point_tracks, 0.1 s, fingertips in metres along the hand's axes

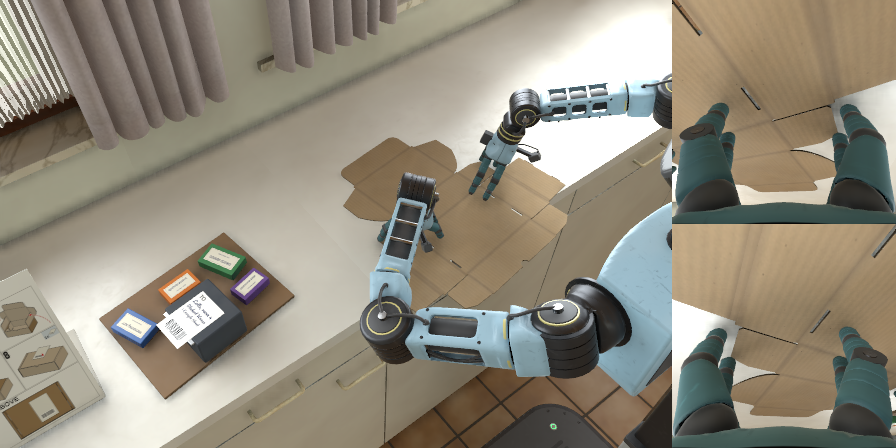R 373 -120 1526, -22 63 75, -35 66 -66, 112, tips 18 -68 130, 19 66 131, -19 66 131, -19 -66 131. L 173 27 1412, 6 41 91, -95 30 -7, 112, tips 18 67 131, 19 -66 131, -19 -66 131, -19 66 131. Base. Camera 1119, -5 -65 -76
0: (504.5, 140.0, 1.437)
1: (488.8, 159.3, 1.570)
2: (478.7, 191.5, 1.483)
3 thumb: (0.018, -0.068, 0.130)
4 index: (0.019, 0.066, 0.131)
5 middle: (-0.019, 0.066, 0.131)
6 ring: (-0.019, -0.066, 0.131)
10: (412.6, 212.5, 1.303)
11: (382.7, 243.3, 1.407)
12: (436.4, 226.4, 1.416)
13 thumb: (0.018, 0.067, 0.131)
14 index: (0.019, -0.066, 0.131)
15 middle: (-0.019, -0.066, 0.131)
16 ring: (-0.019, 0.066, 0.131)
base: (0.000, 0.000, 0.000)

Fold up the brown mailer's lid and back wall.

0: (506.0, 144.1, 1.430)
1: (490.3, 164.0, 1.563)
2: (479.9, 195.8, 1.474)
3 thumb: (0.019, -0.064, 0.132)
10: (417.7, 212.5, 1.304)
11: (388.1, 243.3, 1.409)
12: (441.8, 226.5, 1.417)
13 thumb: (0.019, 0.065, 0.131)
15 middle: (-0.019, -0.066, 0.132)
16 ring: (-0.019, 0.066, 0.132)
